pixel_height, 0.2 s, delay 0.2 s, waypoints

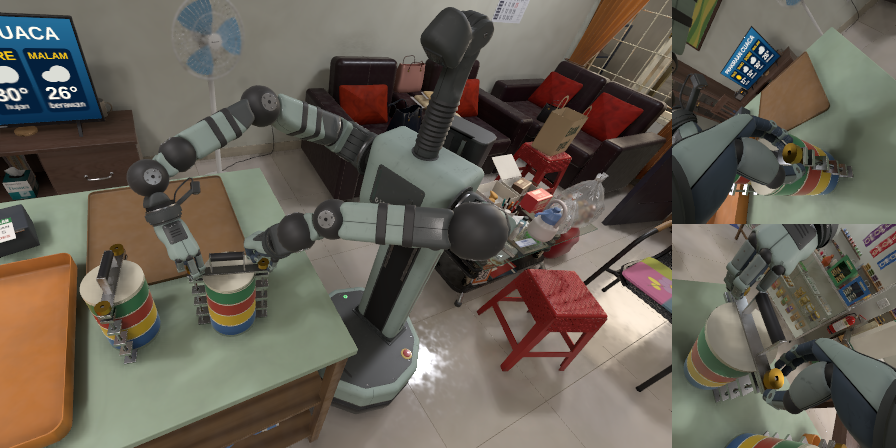R -219 598 468, 0 100 1, 66 1 -75, 28, tips 11 18 104, 20 59 105, 5 59 105, -8 35 48. L -73 598 501, 0 100 1, 78 1 -62, 28, tips 13 -19 104, 20 -60 105, 5 -60 105, -9 -35 49. Base. Camera 810, 10 67 73, 99 -15 0

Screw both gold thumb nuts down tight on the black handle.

R191266213500485500500t500500500i500501500m500501500r500499505 L262261213499486501502t500501500i500500500m500500500r500501505 B500500500
